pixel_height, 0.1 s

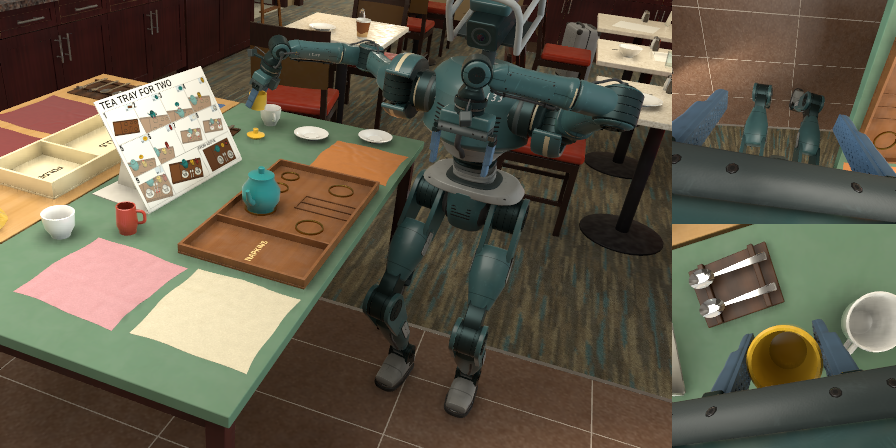R -214 695 2012, -38 91 15, 37 0 93, 57. L 319 551 1285, 0 100 0, -87 0 50, 110. Base. Camera 810, 4 49 87, 100 -8 0

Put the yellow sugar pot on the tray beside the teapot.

R258105113499486500495 B500500500
